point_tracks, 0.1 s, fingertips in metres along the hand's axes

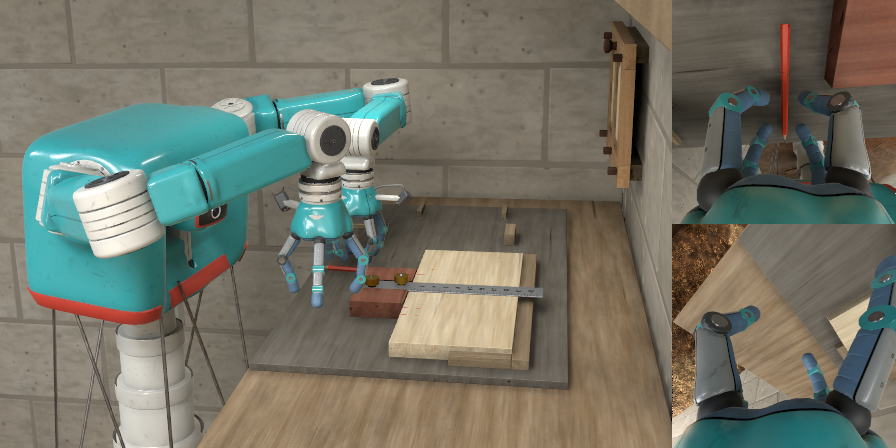R -16 86 1470, 4 96 29, 100 -1 -9, 70, tips 0 -42 123, 96 0 108, 0 42 123, -96 0 109. L 42 51 1899, 3 96 29, 47 24 -85, 45, tips 0 29 123, 30 0 123, 0 -29 123, -29 0 123. Base. Camera 645, -3 -96 -29
0: (320.0, 202.1, 1.435)
1: (291.6, 284.0, 1.474)
2: (355.3, 283.7, 1.466)
3 thumb: (0.000, -0.042, 0.123)
4 index: (0.096, 0.000, 0.108)
5 middle: (0.000, 0.042, 0.123)
6 ring: (-0.096, 0.000, 0.109)
10: (356.4, 187.6, 1.864)
11: (366.8, 256.0, 1.872)
12: (349.3, 246.5, 1.927)
13 thumb: (0.000, 0.029, 0.123)
14 index: (0.030, 0.000, 0.123)
15 middle: (0.000, -0.029, 0.123)
16 ring: (-0.029, 0.000, 0.123)
base: (0.000, 0.000, 0.000)

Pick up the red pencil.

0: (320.0, 202.1, 1.435)
1: (291.6, 283.9, 1.474)
2: (355.3, 283.7, 1.466)
3 thumb: (0.000, -0.042, 0.124)
4 index: (0.096, 0.000, 0.109)
6 ring: (-0.096, 0.000, 0.108)
10: (356.4, 191.1, 1.866)
11: (365.7, 258.8, 1.877)
12: (350.2, 250.3, 1.925)
13 thumb: (0.000, 0.025, 0.123)
14 index: (0.025, 0.000, 0.123)
15 middle: (0.000, -0.025, 0.123)
16 ring: (-0.026, 0.000, 0.123)
